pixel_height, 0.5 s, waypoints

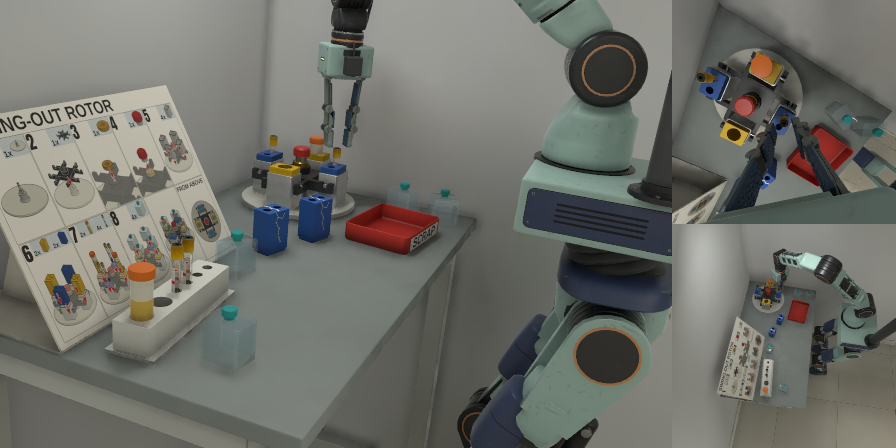R 32 310 1425, 0 100 0, 93 0 36, 29. Base. Camera 468, 3 33 94, 100 -9 0

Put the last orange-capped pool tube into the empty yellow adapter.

R301145172500492500520 B500500500
